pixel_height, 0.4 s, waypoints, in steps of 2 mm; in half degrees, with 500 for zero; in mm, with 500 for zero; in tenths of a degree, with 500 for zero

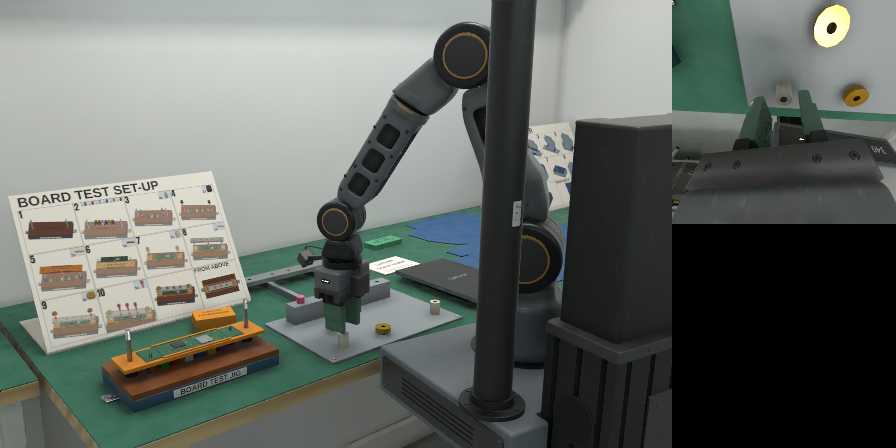R 9 465 1128, 1 100 0, 60 0 80, 34. Base. Camera 1322, 0 25 97, 100 1 0

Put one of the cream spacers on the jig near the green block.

R342333415501500501500 B500500500
